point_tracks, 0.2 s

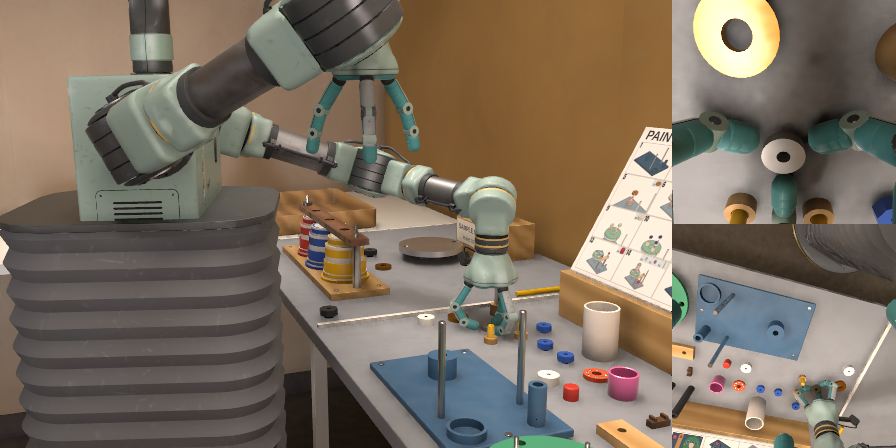R 40 -106 977, 2 98 21, -3 -21 98, 142, tips 0 -82 147, 71 41 147, -71 41 147. L 281 194 1316, 2 98 21, 61 -18 77, 36, tips 0 26 133, 23 -13 132, -23 -13 132. Base. Camera 473, -2 -98 -21
0: (363.3, 54.7, 0.951)
1: (368.8, 152.1, 0.898)
2: (360.3, 139.4, 1.056)
3: (0.000, -0.082, 0.147)
4: (0.071, 0.041, 0.147)
5: (-0.071, 0.041, 0.147)
10: (490.0, 265.9, 1.290)
11: (495.0, 324.6, 1.338)
12: (481.3, 333.6, 1.294)
13: (0.000, 0.026, 0.133)
14: (0.023, -0.013, 0.132)
15: (-0.023, -0.013, 0.132)
base: (0.000, 0.000, 0.000)

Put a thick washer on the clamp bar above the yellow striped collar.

0: (363.3, 54.7, 0.951)
1: (368.8, 152.1, 0.898)
2: (360.3, 139.5, 1.056)
10: (489.8, 267.1, 1.291)
11: (494.9, 325.7, 1.338)
12: (481.0, 334.8, 1.294)
15: (-0.023, -0.013, 0.133)
